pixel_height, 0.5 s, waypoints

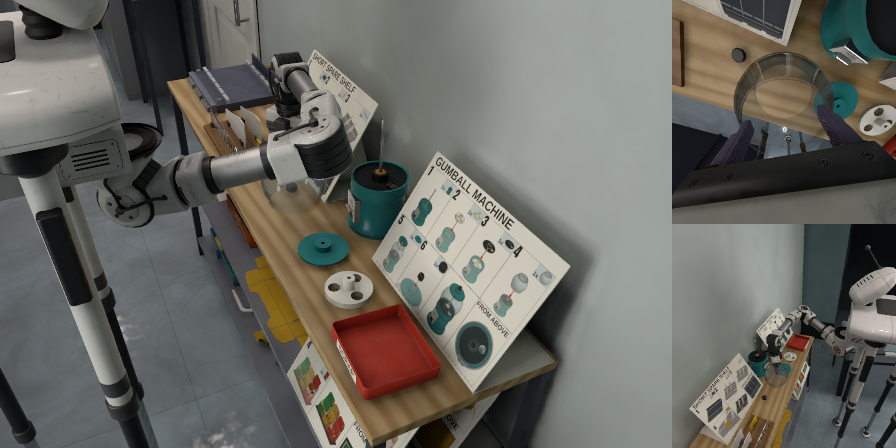R -102 722 1227, 0 100 -1, 85 -1 -53, 89. Camera 909, 0 60 80, 100 0 0

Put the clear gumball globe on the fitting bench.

R292161172500501500505
